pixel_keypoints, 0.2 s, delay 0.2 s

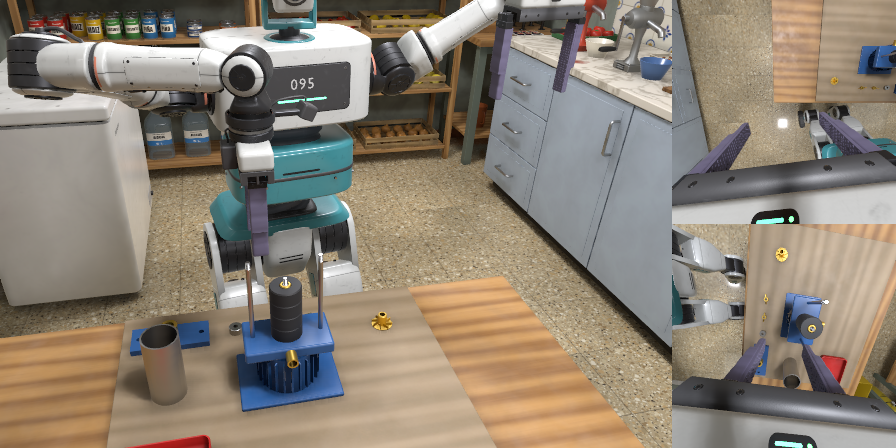R -124 17 884, -2 87 50, 23 49 -84, 68. L 342 -242 993, -2 86 50, -93 17 -32, 128. Base. Camera 732, 2 -86 -50

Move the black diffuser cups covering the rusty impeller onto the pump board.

R445444458443527462451574459 L704190500
